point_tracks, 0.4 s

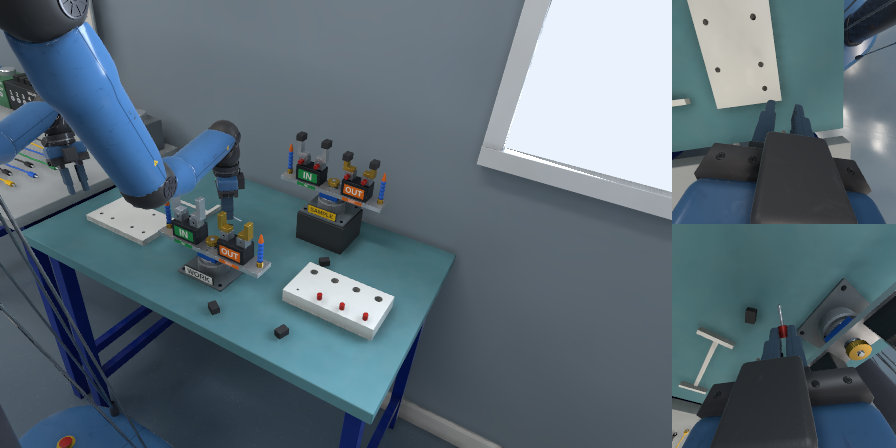R -294 -29 1232, -9 84 54, 31 54 -78, 11. L -715 -99 1264, 15 93 32, -70 33 -63, 25. Base. Camera 779, 10 -83 -55
0: (224.8, 172.4, 1.168)
1: (225.8, 209.2, 1.245)
2: (227.3, 215.2, 1.220)
10: (62.6, 144.4, 1.225)
11: (68.7, 189.5, 1.250)
12: (86.0, 184.9, 1.278)
base: (0.000, 0.000, 0.000)

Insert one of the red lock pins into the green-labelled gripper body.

0: (225.7, 172.9, 1.166)
1: (226.8, 210.7, 1.238)
2: (227.7, 214.6, 1.223)
10: (63.1, 144.3, 1.223)
11: (69.0, 189.5, 1.247)
12: (86.4, 184.9, 1.276)
base: (0.000, -0.001, 0.000)
